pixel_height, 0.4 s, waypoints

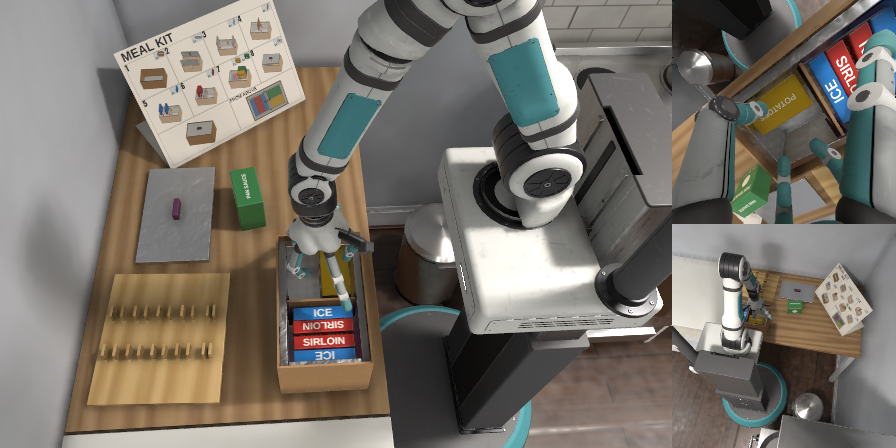R 6 937 551, 9 100 1, -99 9 -8, 69, tips 0 -43 147, 112 -36 130, 25 34 146, -24 34 146, -109 -35 133. Base. Camera 1112, 3 83 56, 100 -3 0

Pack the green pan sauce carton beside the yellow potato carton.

R318248191500499501512t500494499i502500498m505506500r495506500l496499496 B500500500
